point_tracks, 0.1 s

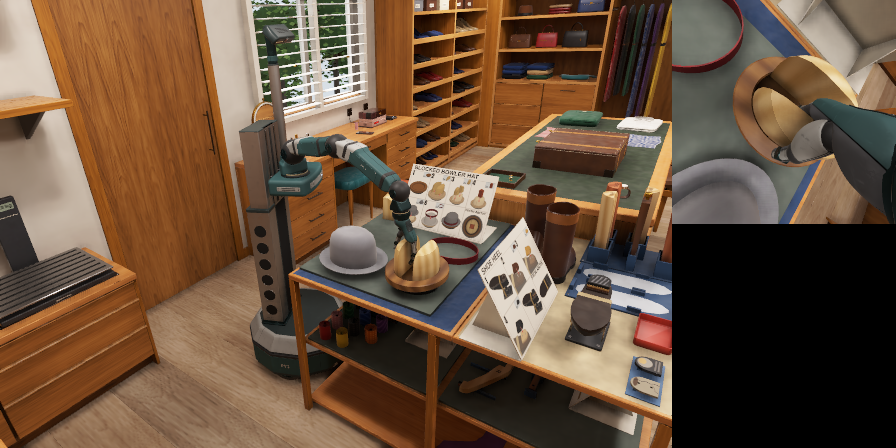R 238 90 1679, -36 65 67, 67 68 -30, 64, tips 13 39 125, 22 116 120, 4 120 123. Base. Camera 1698, -6 -91 -42
0: (412.4, 226.3, 1.599)
1: (389.7, 239.1, 1.692)
2: (405.4, 254.3, 1.666)
3: (0.013, 0.039, 0.125)
4: (0.022, 0.116, 0.120)
5: (0.004, 0.120, 0.123)
base: (0.000, 0.000, 0.000)

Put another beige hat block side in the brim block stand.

0: (411.9, 226.4, 1.600)
1: (388.0, 238.0, 1.696)
2: (406.3, 255.7, 1.666)
3: (0.017, 0.016, 0.127)
4: (0.020, 0.110, 0.123)
5: (0.003, 0.115, 0.124)
